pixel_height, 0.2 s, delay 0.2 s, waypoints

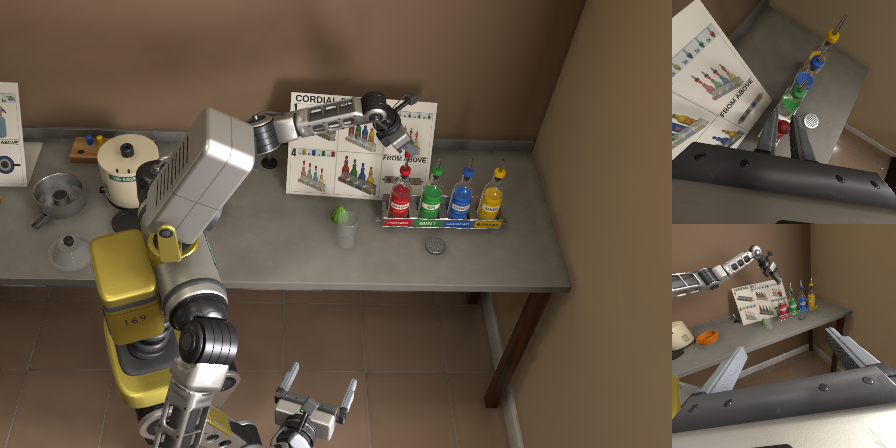R 57 1288 738, 33 16 93, 94 -7 -32, 110. L 281 1307 1446, 55 81 21, 36 0 -93, 17. Base. Camera 1588, 5 75 66, 100 -6 0

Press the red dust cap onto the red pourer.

R322376300 L408155253501498500483 B499500500
